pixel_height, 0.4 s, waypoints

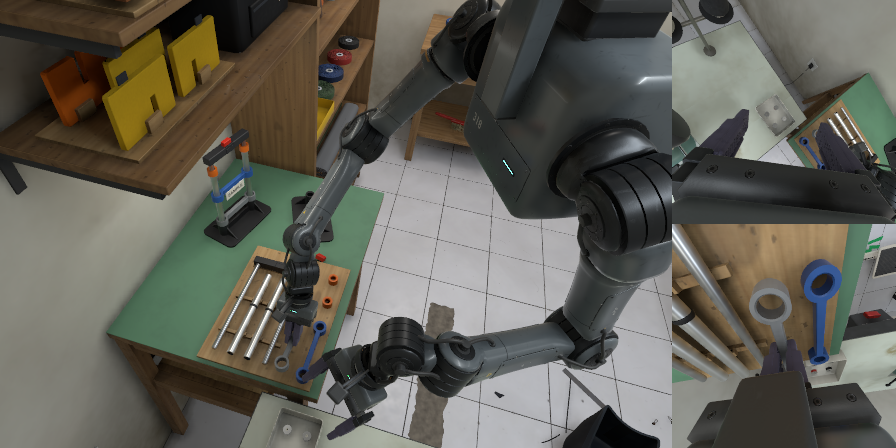R -61 1037 568, -11 94 -33, 95 0 -32, 11. L 17 775 300, -53 84 -9, -45 -19 87, 94. Base. Camera 1088, 4 73 69, 100 -5 0

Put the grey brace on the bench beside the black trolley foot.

R293316080500533500489 L323402313 B500500500
